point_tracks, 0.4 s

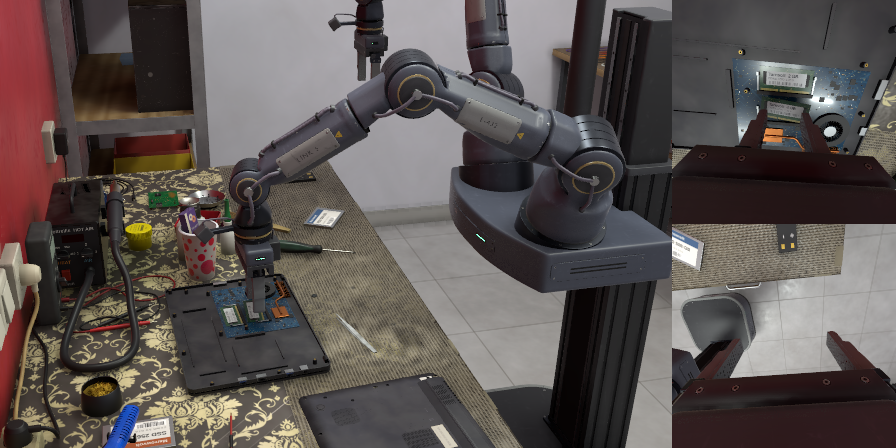R 80 -357 2006, -1 91 41, -23 -40 89, 110. L -144 133 1433, 0 91 41, -30 -39 87, 42. Base. Camera 747, 1 -91 -41
0: (368.1, 32.0, 1.957)
1: (374.1, 86.8, 1.948)
2: (360.3, 74.4, 2.063)
10: (252.0, 236.9, 1.384)
11: (251.0, 289.5, 1.460)
12: (258.4, 306.0, 1.406)
base: (0.000, 0.000, 0.000)

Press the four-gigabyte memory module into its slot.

0: (368.2, 32.0, 1.957)
1: (374.2, 86.7, 1.948)
2: (360.3, 74.4, 2.063)
10: (251.9, 237.1, 1.384)
11: (252.0, 292.0, 1.452)
12: (257.2, 303.7, 1.414)
